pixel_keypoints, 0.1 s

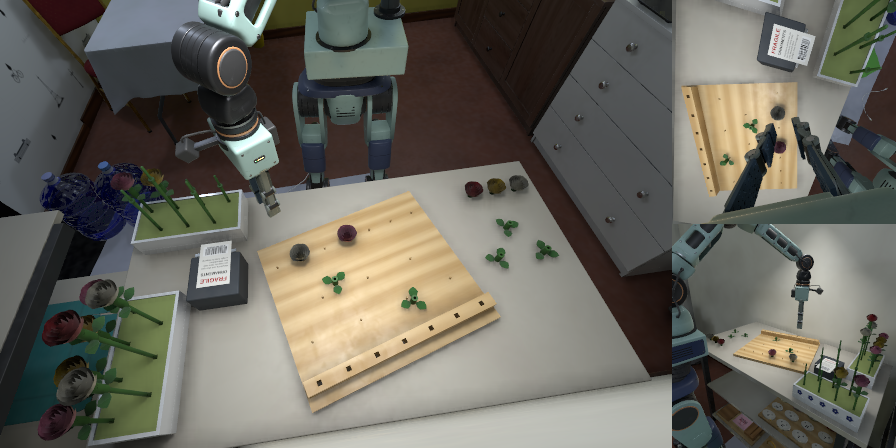R -135 -46 606, 4 53 85, -61 -66 44, 30. Base. Camera 1524, -5 -53 -85

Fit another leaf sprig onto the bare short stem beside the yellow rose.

R442423509462496507449471507 B500500500
